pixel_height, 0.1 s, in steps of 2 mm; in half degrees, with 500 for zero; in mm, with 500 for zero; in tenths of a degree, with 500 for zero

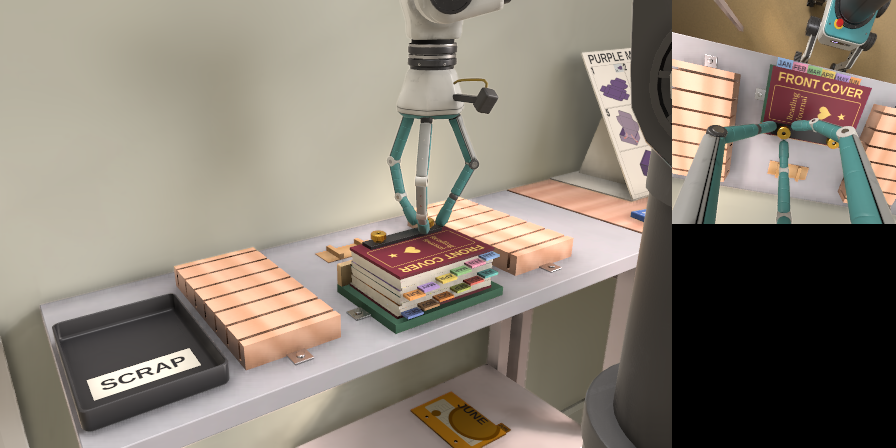R 117 279 750, 0 100 0, -97 0 -24, 27, tips 0 -20 199, 17 10 199, -17 10 199. Base. Camera 1144, -1 35 94, 100 2 0

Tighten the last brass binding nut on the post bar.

R426219433500430500499t500501500i500500500m500500500
